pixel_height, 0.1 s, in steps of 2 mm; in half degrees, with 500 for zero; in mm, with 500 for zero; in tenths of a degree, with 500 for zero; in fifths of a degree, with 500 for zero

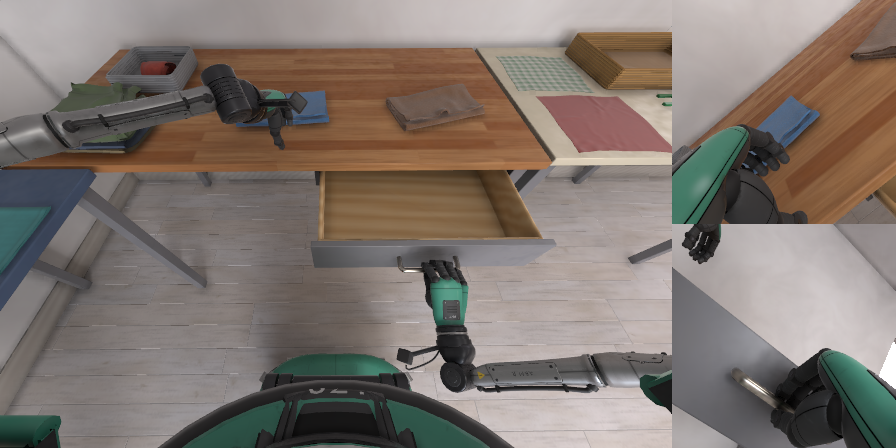R 221 559 234, 1 51 86, -2 -86 51, 0, tips 15 40 124, 22 53 125, 4 52 125, -13 56 121, -28 54 109. L -124 373 504, 7 98 20, -12 21 -97, 54, tips 15 -12 125, 21 -81 125, 4 -81 125, -13 -82 122, -27 -84 109. Base. Head 0 49. Camera 1266, 0 84 55, 100 0 0

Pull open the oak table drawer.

R426271355500500501500t504528487i499488495m501492496r501494497l501497499 L283132447500500500501t500500500i500499500m500500500r500499500l500500500 B500500500 E499499
